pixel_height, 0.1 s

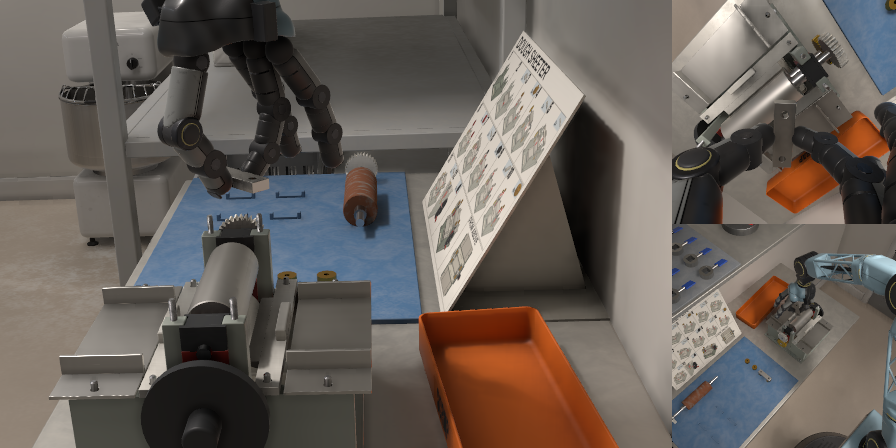R -103 255 849, 1 100 0, 71 -1 71, 14, tips 0 -20 176, 30 94 177, 0 17 178, -30 94 176. Camera 503, -1 35 94, 100 4 0

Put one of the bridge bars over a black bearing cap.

R218186247499465500486t500514495i500500500m500477490r500500500
